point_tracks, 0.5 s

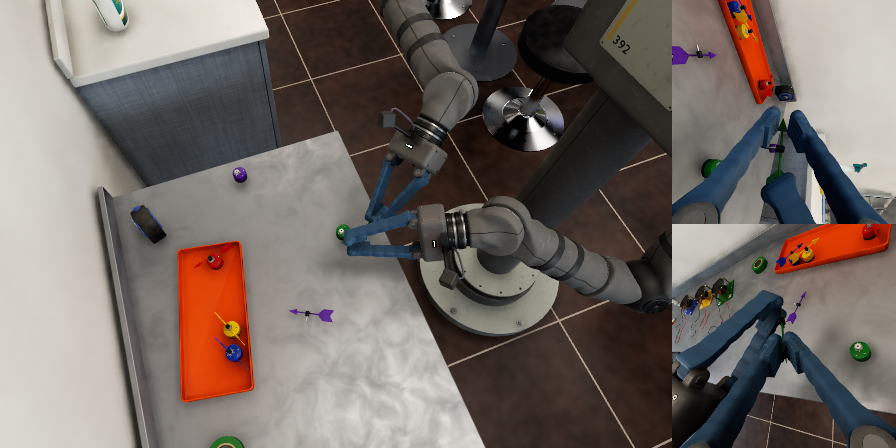R 73 -10 819, -50 85 16, -55 -46 70, 0. L 30 33 796, -97 12 20, -22 -70 -68, 10. Camera 884, 1 -43 -90
0: (410.0, 160.0, 0.799)
1: (378.5, 219.9, 0.812)
2: (371.8, 214.9, 0.826)
10: (420.5, 233.8, 0.772)
11: (350.3, 235.7, 0.786)
12: (353.7, 247.2, 0.806)

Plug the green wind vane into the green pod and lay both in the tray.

0: (410.0, 160.0, 0.800)
1: (378.5, 219.9, 0.812)
2: (371.8, 214.9, 0.826)
10: (424.4, 234.4, 0.768)
11: (352.7, 232.4, 0.775)
12: (358.2, 251.5, 0.809)
